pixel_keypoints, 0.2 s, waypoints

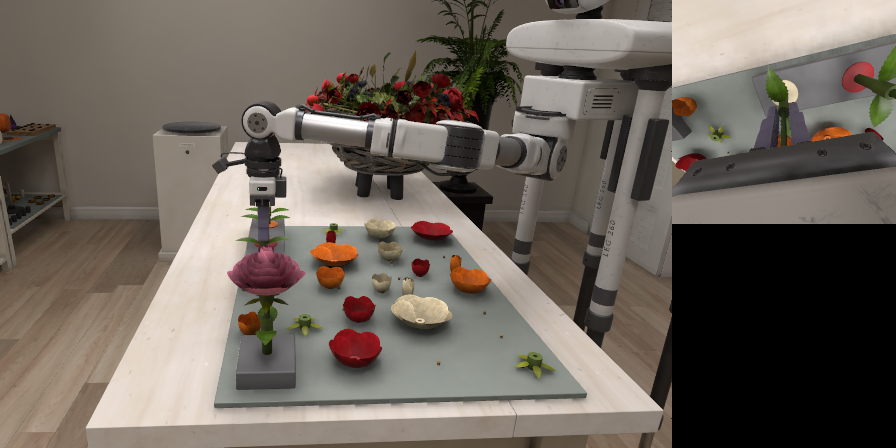R -145 17 1030, -4 94 33, -10 -33 94, 16. Base. Camera 1381, 4 -94 -33

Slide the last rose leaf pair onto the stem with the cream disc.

R427434504427524507427516501 B500500500
